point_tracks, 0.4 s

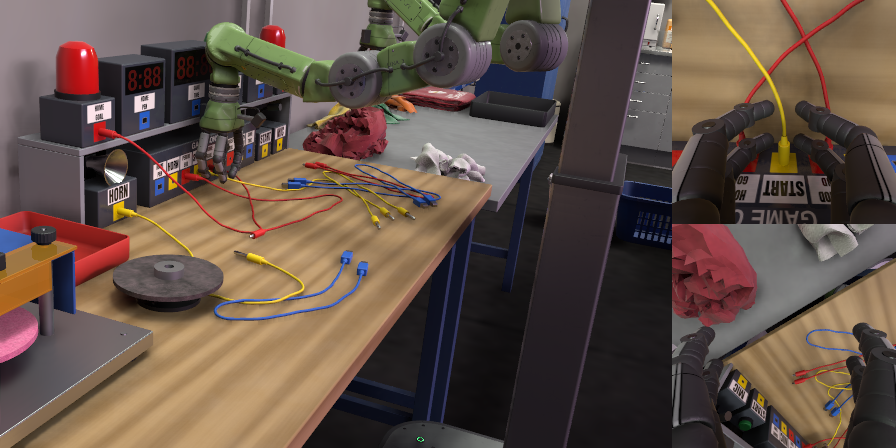R 96 -349 1901, -9 94 32, 62 30 -73, 126, tips 18 -74 147, 18 74 147, -18 74 147, -18 -74 147. L -237 -105 1544, -10 94 33, -36 27 -89, 19, tips 19 18 147, 18 -17 146, -18 -18 146, -18 18 146. Base. Camera 461, 9 -94 -32
0: (378.2, 34.9, 1.863)
1: (354.7, 79.0, 1.954)
2: (392.8, 88.8, 1.848)
3: (0.018, -0.074, 0.147)
4: (0.018, 0.074, 0.147)
5: (-0.018, 0.074, 0.147)
6: (-0.018, -0.074, 0.147)
10: (222.1, 113.5, 1.504)
11: (214.0, 173.6, 1.527)
12: (223.5, 169.5, 1.561)
13: (0.019, 0.018, 0.147)
14: (0.018, -0.017, 0.146)
15: (-0.018, -0.018, 0.146)
16: (-0.018, 0.018, 0.146)
base: (0.000, 0.000, 0.000)

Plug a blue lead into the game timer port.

0: (378.6, 34.7, 1.863)
1: (355.0, 78.9, 1.954)
2: (393.2, 88.8, 1.848)
10: (223.7, 112.5, 1.503)
11: (214.9, 172.9, 1.523)
12: (225.5, 168.3, 1.562)
13: (0.019, 0.019, 0.147)
14: (0.018, -0.020, 0.147)
15: (-0.018, -0.021, 0.146)
16: (-0.018, 0.020, 0.146)
